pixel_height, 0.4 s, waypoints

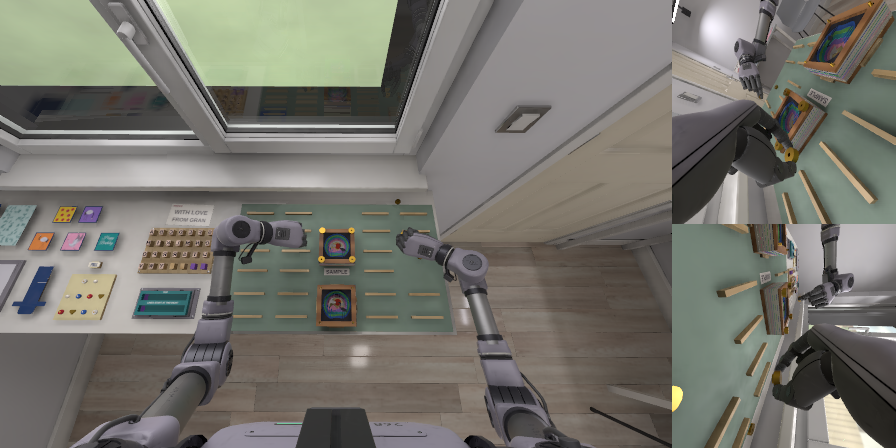R 233 726 243, -15 63 77, -99 -13 -8, 6, tips 13 32 124, 22 61 125, 5 45 63, -12 43 56, -28 40 51. L -123 712 226, 15 93 35, -98 9 18, 7, tips 14 -30 124, 22 -60 125, 5 -45 64, -12 -42 57, -28 -39 52. Base. Head 0 69. Camera 814, 0 93 36, 100 0 0

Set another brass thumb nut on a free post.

R388257100500477501494t503509497i499492497m500500500r500500500l500499501 L294263101500500500493t501491498i499509497m500500499r500499499l500499499 B500500500 E499500
